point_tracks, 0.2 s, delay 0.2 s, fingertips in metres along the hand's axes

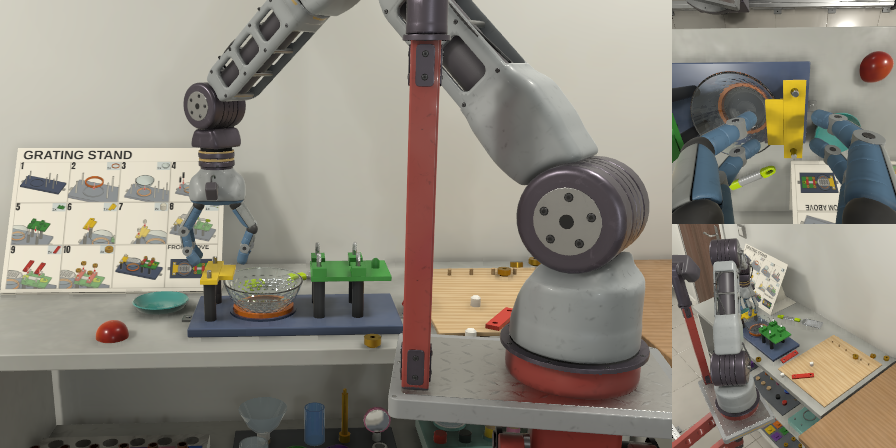R -199 51 1220, 0 98 21, -100 1 -7, 60, tips 18 -38 146, 18 39 147, -18 38 147, -18 -37 147. Base. Camera 1281, 0 -97 -22
0: (216.5, 183.6, 1.194)
1: (242.4, 252.6, 1.223)
2: (194.9, 253.4, 1.217)
3 thumb: (0.018, -0.038, 0.146)
4 index: (0.018, 0.039, 0.147)
5 middle: (-0.018, 0.038, 0.147)
6 ring: (-0.018, -0.037, 0.147)
base: (0.000, 0.000, 0.000)

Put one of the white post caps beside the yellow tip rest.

0: (224.0, 168.9, 1.184)
1: (245.6, 239.3, 1.210)
2: (206.8, 238.8, 1.212)
3 thumb: (0.018, -0.029, 0.147)
4 index: (0.018, 0.030, 0.147)
5 middle: (-0.018, 0.029, 0.147)
6 ring: (-0.018, -0.028, 0.147)
